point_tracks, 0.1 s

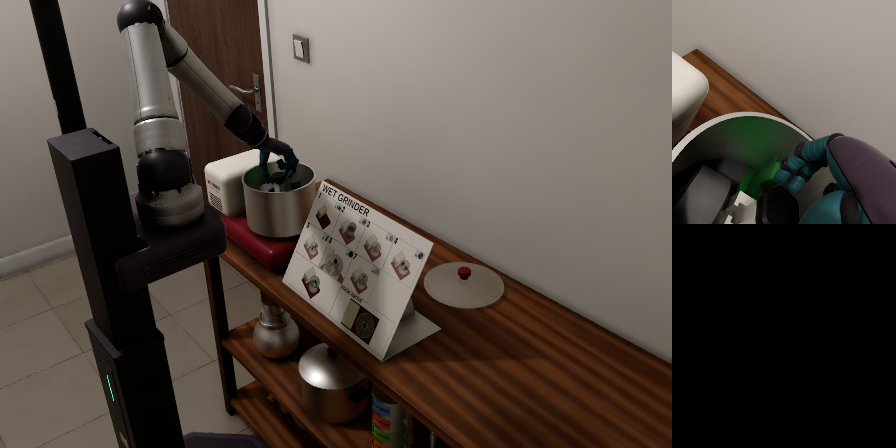R -163 -137 1906, 4 87 49, 80 -32 50, 50, tips 15 14 124, 24 80 125, 6 80 125, -10 40 66, -21 39 60. Base. Camera 1054, -3 -87 -50
0: (273.4, 134.9, 1.847)
1: (266.6, 178.2, 1.888)
2: (287.7, 171.1, 1.923)
3: (0.015, 0.014, 0.124)
4: (0.024, 0.080, 0.125)
5: (0.006, 0.080, 0.125)
6: (-0.010, 0.040, 0.066)
7: (-0.021, 0.039, 0.060)
base: (0.000, 0.000, 0.000)

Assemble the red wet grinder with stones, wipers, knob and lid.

0: (273.3, 135.5, 1.844)
1: (272.0, 180.5, 1.874)
2: (281.5, 169.9, 1.932)
7: (-0.021, 0.039, 0.059)
